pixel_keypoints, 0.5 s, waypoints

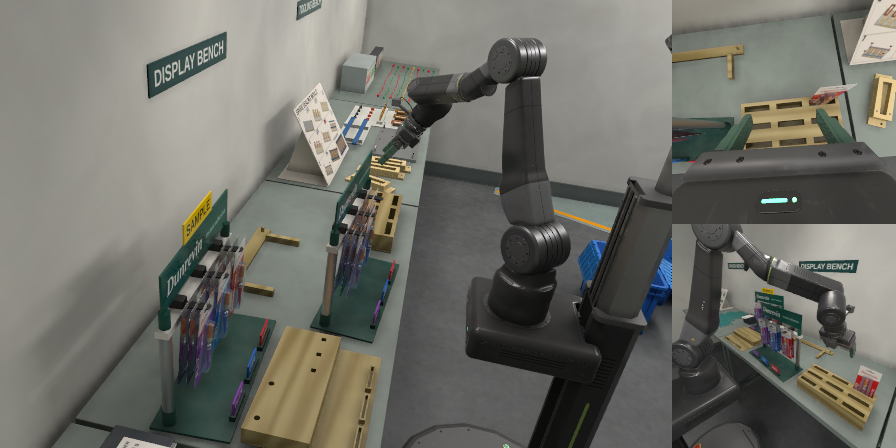R 151 -214 1767, -63 62 46, 21 -44 87, 91. Base. Camera 880, 10 -88 -47

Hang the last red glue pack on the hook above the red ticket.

R563358573536404573540387569 B500500500
